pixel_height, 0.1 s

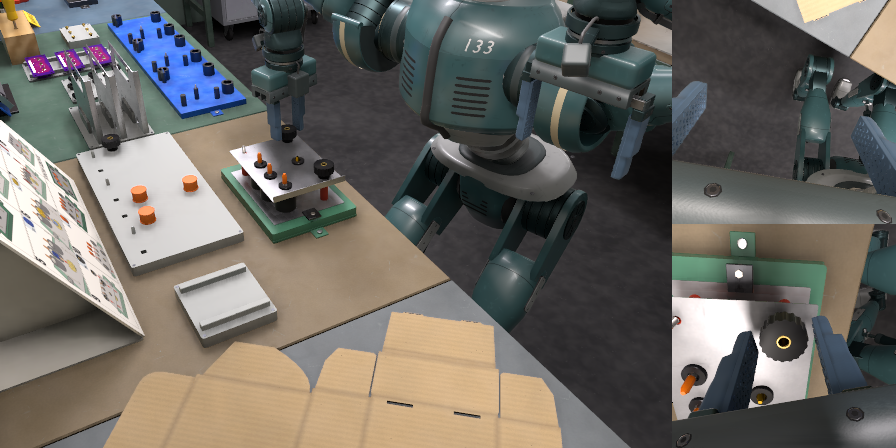R -85 565 1048, 0 100 0, 69 0 72, 42. L 268 374 652, 0 100 0, -70 0 71, 110. Base. Camera 657, 0 60 80, 100 0 0

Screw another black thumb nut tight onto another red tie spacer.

R286127092500496500500 L570145283 B500500500
